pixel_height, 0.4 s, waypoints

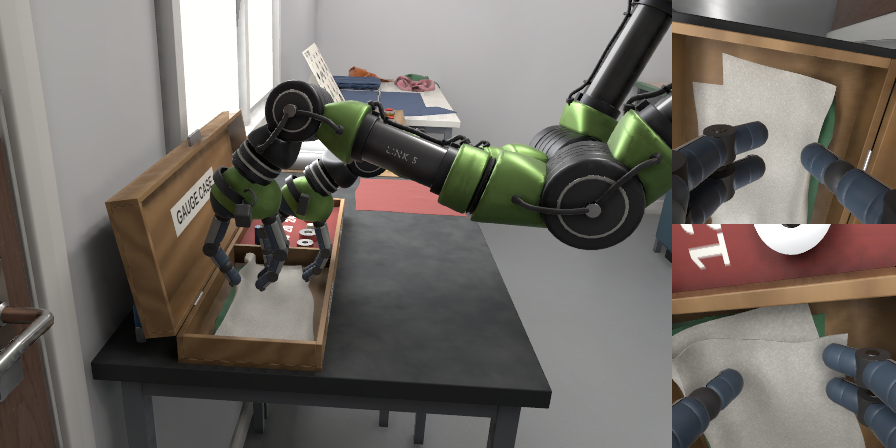R -66 430 904, -23 97 -9, 97 22 -12, 49, tips 0 -34 145, 12 32 147, -12 33 146. L -109 362 724, 0 100 0, -100 0 0, 20, tips 0 19 145, 12 -18 147, -12 -18 147. Base. Camera 464, 1 36 93, 100 -3 0

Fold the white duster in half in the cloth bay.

R289263033500500500501t500500500i500502500m500500500 L247274102500500500501t500500500i500500500m500500500 B500501500
